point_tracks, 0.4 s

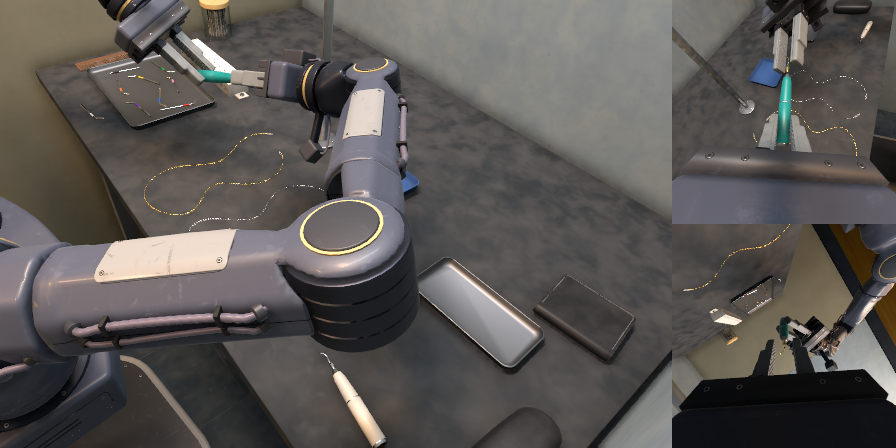R -133 -216 715, -81 -24 53, -57 10 -82, 24. L -215 -243 764, 70 65 31, -50 75 -43, 17. Camera 561, 5 -71 -71
0: (309.1, 85.7, 0.651)
1: (256.8, 80.6, 0.733)
2: (235.5, 76.3, 0.697)
10: (138.8, 12.1, 0.727)
11: (193.2, 78.1, 0.756)
12: (207.6, 64.1, 0.772)

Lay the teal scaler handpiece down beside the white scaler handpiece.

0: (307.9, 85.4, 0.652)
1: (249.9, 92.1, 0.730)
2: (240.3, 64.4, 0.702)
10: (138.7, 12.1, 0.727)
11: (196.5, 74.8, 0.759)
12: (204.4, 67.2, 0.768)
